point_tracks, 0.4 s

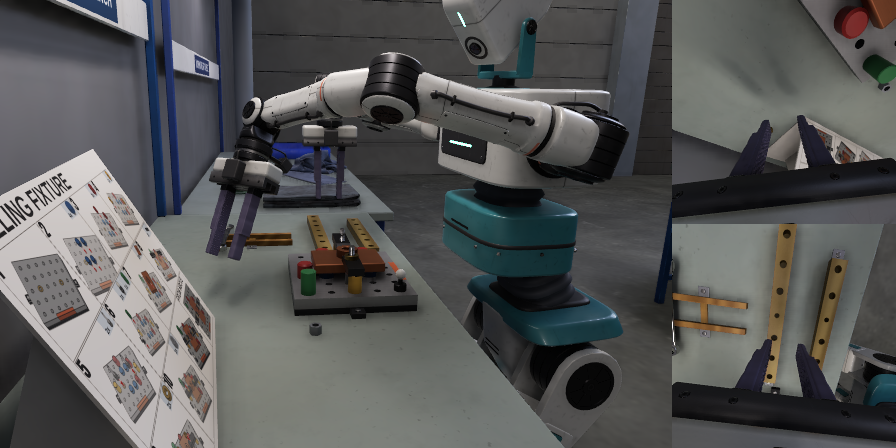R -18 -76 1295, -2 97 25, 99 -1 12, 39. L -200 47 931, -25 96 -16, 85 13 -52, 43. Base. Camera 372, 2 -97 -25
0: (328.4, 143.8, 1.265)
1: (315.7, 192.4, 1.291)
2: (339.4, 192.3, 1.299)
10: (241.7, 186.1, 0.950)
11: (236.4, 252.3, 0.915)
12: (210.5, 246.7, 0.947)
base: (0.000, 0.000, 0.000)

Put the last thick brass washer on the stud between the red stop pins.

0: (328.2, 143.9, 1.265)
1: (315.7, 192.5, 1.291)
2: (339.4, 192.3, 1.299)
10: (206.5, 213.5, 0.926)
11: (181.1, 277.9, 0.876)
12: (162.5, 269.0, 0.918)
